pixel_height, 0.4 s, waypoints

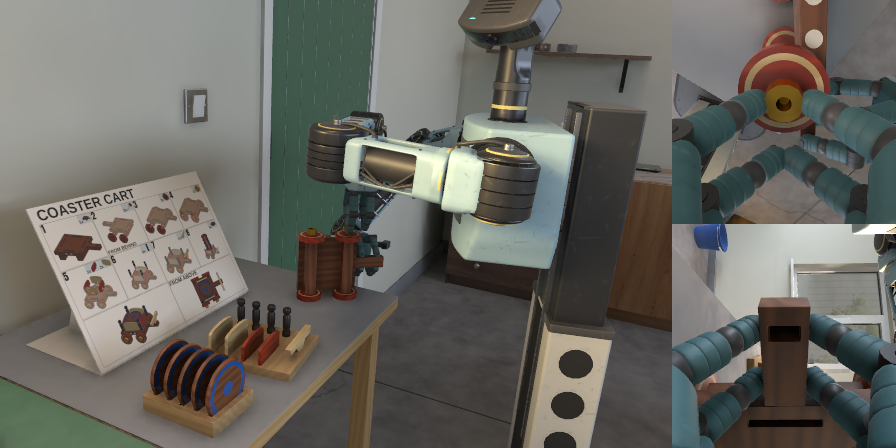R 101 457 1245, 21 0 -98, 0 -100 0, 19, tips 18 -17 130, 19 18 130, -19 18 130, -19 -17 130. L 67 361 1212, -2 100 -2, -14 1 99, 16, tips 19 16 130, 19 -16 131, -19 -5 127, -19 6 127. Base. Camera 533, 2 28 96, 100 -5 0

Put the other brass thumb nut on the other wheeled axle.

R367260076500500500485t500524489i500460474m500460474r500539474 L353227170500622499485t500486495i500525488m500512494r500488494 B500500500
